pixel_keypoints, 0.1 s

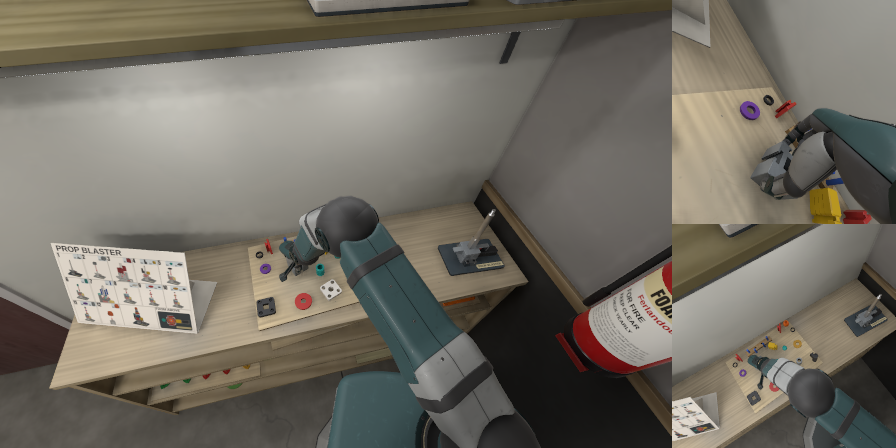R -151 136 1014, 5 60 80, -60 -62 50, 34, tips 15 12 124, 15 78 125, 6 44 73. Base. Head 11 51. Camera 927, 0 -63 -78

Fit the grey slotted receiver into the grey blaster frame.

R449530498459563504453552496t501511499i501490499m500500498 B500500500
